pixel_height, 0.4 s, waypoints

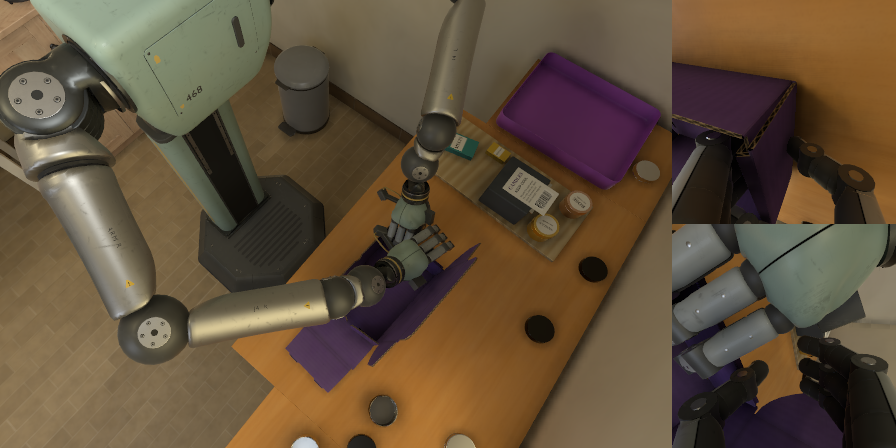R 224 847 279, 72 49 50, 40 -87 28, 28, tips 0 -24 145, 23 21 146, 0 22 146, -23 22 146. L 179 925 305, 1 88 -47, 71 32 62, 5, tips 0 11 143, 23 -11 146, 0 -12 146, -23 -13 144. Base. Camera 957, 0 93 36, 100 0 0

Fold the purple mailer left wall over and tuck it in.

R431249095500500500499t500500500i500500500m500500500r500499500 L406245027505500496495t500492497i500505498m500508497r500504498
